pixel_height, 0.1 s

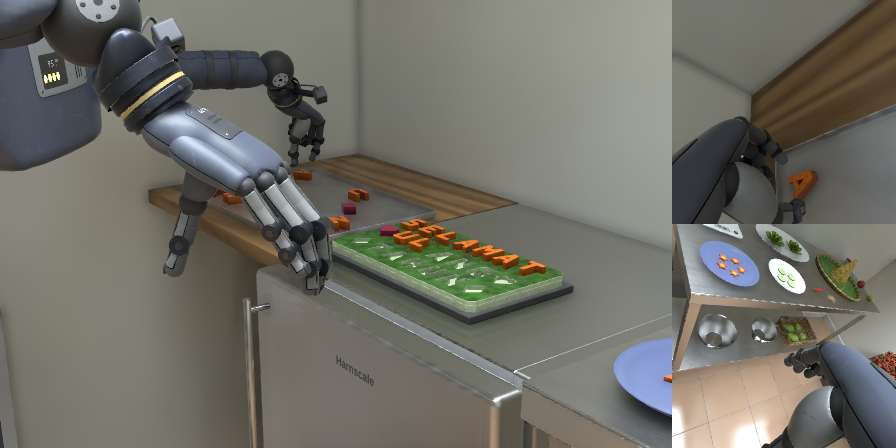R -76 258 714, 0 100 0, 98 0 -21, 96, tips 15 -12 123, 21 106 124, 4 106 125, -13 107 122, -28 104 102. L -73 460 1925, -14 99 10, -61 -1 -79, 25, tips 15 -19 124, 15 -75 125, 6 -43 74, -10 -40 66, -21 -39 60. Base. Camera 510, 0 30 95, 100 2 0

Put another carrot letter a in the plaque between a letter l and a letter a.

R244266252 L303159045501500500500t500500500i500501500m500500499r500500500l500500500 B500500500
